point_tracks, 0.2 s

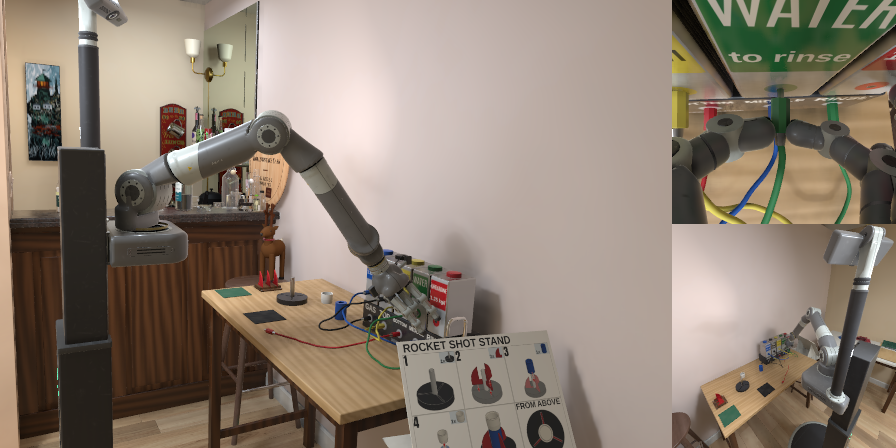R 219 270 1550, 51 80 30, 43 7 -90, 8, tips 0 -19 159, 30 94 177, 0 12 161, -30 94 176. Base. Camera 622, 5 -99 -15
0: (389.0, 282.6, 1.514)
1: (405.8, 312.4, 1.563)
2: (410.9, 314.4, 1.538)
3: (0.000, -0.019, 0.159)
4: (0.030, 0.094, 0.177)
5: (0.000, 0.012, 0.161)
6: (-0.030, 0.094, 0.176)
base: (0.000, 0.000, 0.000)

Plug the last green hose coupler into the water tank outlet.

0: (387.1, 286.2, 1.509)
1: (408.2, 312.5, 1.559)
2: (411.9, 314.0, 1.541)
3: (0.000, 0.001, 0.146)
5: (0.000, -0.018, 0.139)
6: (-0.030, 0.094, 0.177)
